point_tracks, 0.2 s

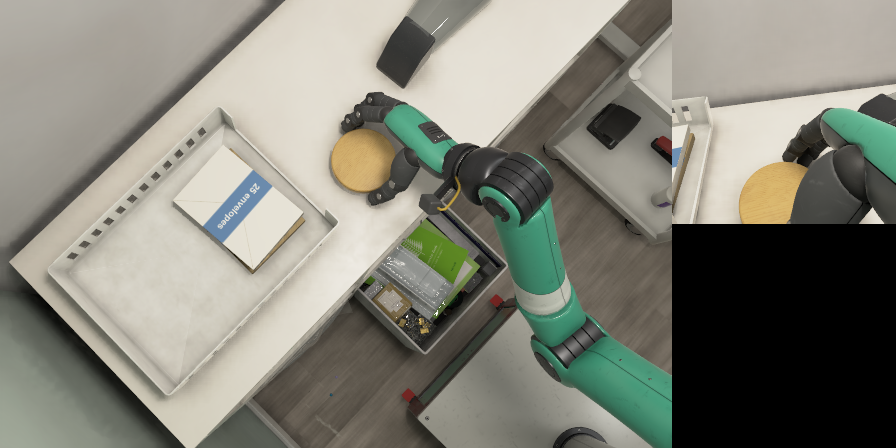R 46 -99 1014, -53 26 81, -29 -95 11, 101, tips 22 -1 153, 30 118 154, 6 123 154. Camera 2125, 0 -15 -99
0: (414.0, 129.1, 0.916)
1: (376.9, 195.9, 1.007)
2: (353.5, 121.3, 1.020)
3: (0.022, -0.001, 0.153)
4: (0.030, 0.118, 0.154)
5: (0.006, 0.123, 0.154)

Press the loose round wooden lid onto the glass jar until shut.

0: (413.8, 129.2, 0.917)
1: (376.0, 193.4, 1.008)
2: (354.2, 124.3, 1.021)
3: (0.022, 0.002, 0.153)
4: (0.030, 0.113, 0.154)
5: (0.006, 0.117, 0.154)
